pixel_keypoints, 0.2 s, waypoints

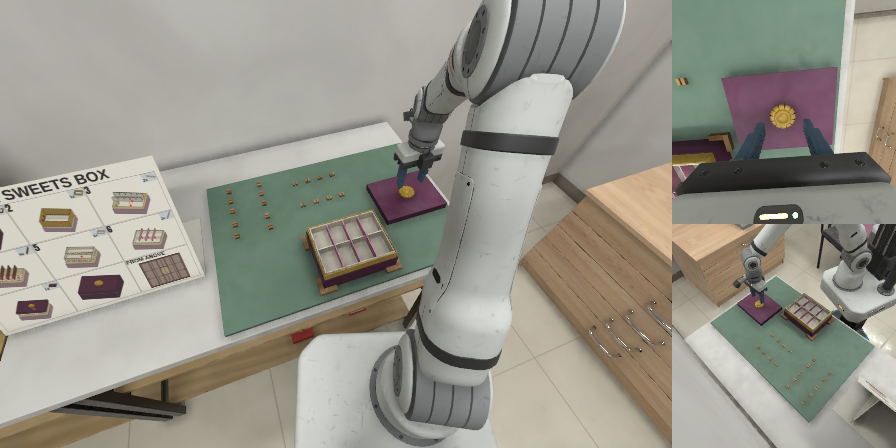R 206 -122 791, 0 59 81, 94 -27 20, 54. Camera 651, 0 -59 -80

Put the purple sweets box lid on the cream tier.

R583381503560439503584429503
